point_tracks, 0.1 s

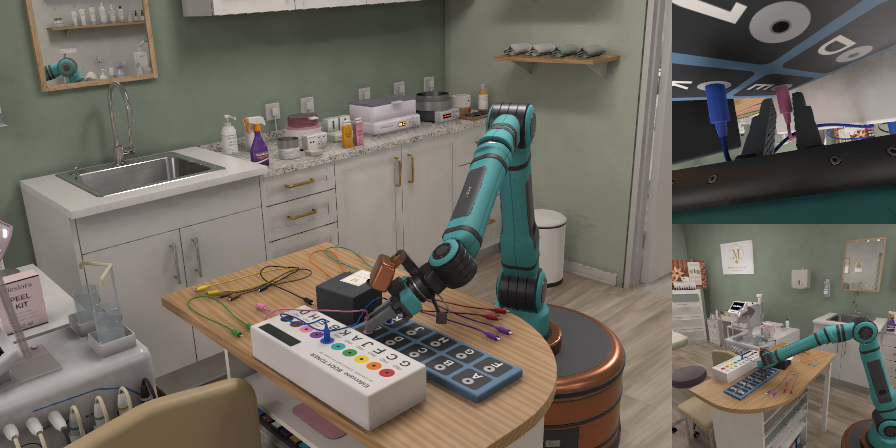R 78 218 1527, -78 59 21, -1 31 -95, 19. Base. Camera 740, -6 -95 -32
0: (413.5, 290.3, 1.502)
1: (369.8, 317.1, 1.545)
2: (370.4, 324.8, 1.509)
base: (0.000, 0.000, 0.000)

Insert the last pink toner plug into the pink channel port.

0: (417.1, 285.4, 1.499)
1: (373.3, 312.0, 1.545)
2: (374.4, 321.3, 1.501)
